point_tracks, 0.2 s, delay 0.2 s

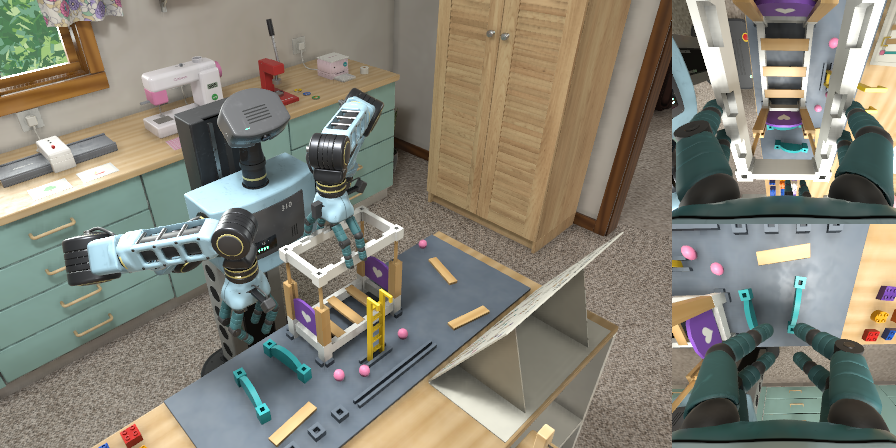R -161 198 998, 4 83 56, -76 39 -52, 20, tips 19 -18 131, 19 18 131, -19 18 131, -19 -18 131. L -4 44 1110, 4 82 57, 66 41 -63, 112, tips 19 69 129, 19 -69 129, -19 -69 129, -19 69 129. Base. Camera 923, -4 -82 -57
0: (242.3, 278.5, 0.931)
1: (259.7, 321.3, 1.009)
2: (241.9, 331.7, 0.988)
3: (0.019, -0.018, 0.131)
4: (0.019, 0.018, 0.131)
5: (-0.019, 0.018, 0.131)
6: (-0.019, -0.018, 0.131)
10: (330.9, 195.8, 1.041)
11: (354.3, 257.9, 1.068)
12: (313.6, 230.9, 1.151)
13: (0.019, 0.069, 0.129)
14: (0.019, -0.069, 0.129)
15: (-0.019, -0.069, 0.129)
16: (-0.019, 0.069, 0.129)
base: (0.000, 0.000, 0.000)

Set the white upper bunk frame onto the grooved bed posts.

0: (242.3, 278.5, 0.931)
1: (259.6, 321.4, 1.009)
2: (241.8, 331.8, 0.988)
4: (0.019, 0.019, 0.131)
5: (-0.019, 0.019, 0.131)
6: (-0.019, -0.019, 0.131)
10: (330.9, 200.4, 1.048)
11: (353.5, 261.4, 1.076)
12: (314.4, 235.2, 1.157)
13: (0.019, 0.046, 0.134)
14: (0.019, -0.032, 0.136)
15: (-0.019, -0.033, 0.136)
16: (-0.019, 0.032, 0.135)
